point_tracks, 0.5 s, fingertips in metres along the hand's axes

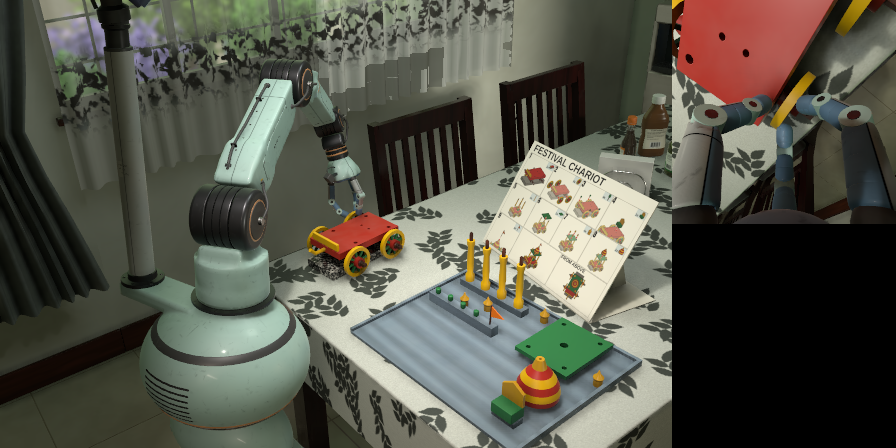R 47 -38 1922, 27 94 19, -57 0 82, 28, tips 0 -22 147, 19 12 146, -19 12 146. Base. Camera 961, -6 -88 -47
0: (340.4, 167.6, 1.899)
1: (357.4, 209.2, 1.903)
2: (347.1, 209.4, 1.942)
3 thumb: (0.000, -0.022, 0.147)
4 index: (0.019, 0.012, 0.146)
5 middle: (-0.019, 0.012, 0.146)
base: (0.000, 0.000, 0.000)

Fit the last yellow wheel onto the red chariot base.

0: (339.8, 162.9, 1.893)
1: (354.7, 204.9, 1.906)
2: (347.2, 204.7, 1.934)
3 thumb: (0.000, -0.015, 0.144)
4 index: (0.010, 0.006, 0.143)
5 middle: (-0.011, 0.006, 0.143)
